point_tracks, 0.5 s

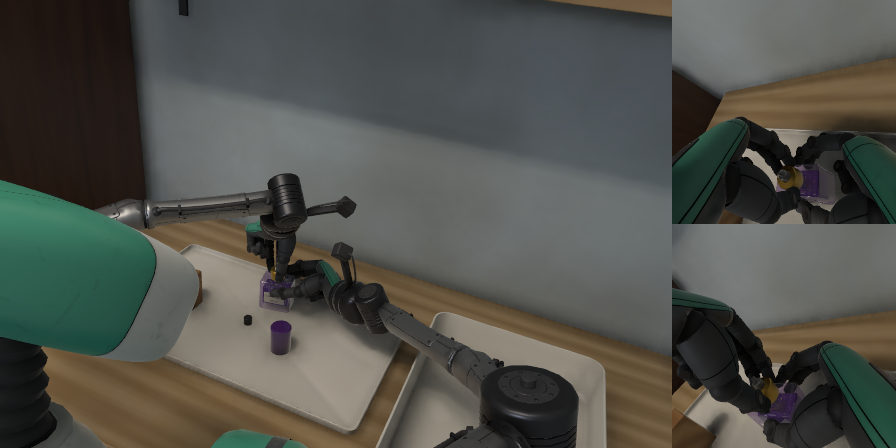R -100 111 993, -92 20 33, 21 -46 86, 34, tips 15 21 124, 24 70 125, 7 70 125, -10 43 56, -22 42 51. L -106 84 977, -9 87 48, 29 48 -83, 18, tips 15 -30 124, 23 -64 125, 6 -63 124, -10 -40 64, -21 -39 57. Base. Camera 638, 9 -87 -48
0: (340.8, 272.2, 0.953)
1: (276.2, 291.5, 0.969)
2: (284.9, 275.3, 1.016)
3: (0.015, 0.021, 0.124)
4: (0.024, 0.070, 0.125)
5: (0.007, 0.070, 0.125)
6: (-0.010, 0.043, 0.056)
7: (-0.022, 0.042, 0.051)
10: (279.6, 210.9, 0.919)
11: (278.8, 275.2, 0.961)
12: (274.5, 263.5, 0.992)
13: (0.015, -0.030, 0.124)
14: (0.023, -0.064, 0.125)
15: (0.006, -0.063, 0.124)
16: (-0.010, -0.040, 0.064)
17: (-0.021, -0.039, 0.057)
base: (0.000, 0.000, 0.000)

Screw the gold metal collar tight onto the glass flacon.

0: (340.9, 272.5, 0.954)
1: (277.5, 289.7, 0.976)
2: (283.8, 277.8, 1.010)
3: (0.016, 0.047, 0.116)
4: (0.023, 0.056, 0.122)
5: (0.005, 0.057, 0.121)
10: (278.8, 211.2, 0.922)
11: (272.3, 272.3, 0.970)
12: (279.9, 267.0, 0.987)
13: (0.018, -0.055, 0.115)
14: (0.021, -0.051, 0.121)
15: (0.005, -0.053, 0.120)
16: (-0.010, -0.041, 0.058)
17: (-0.021, -0.040, 0.053)
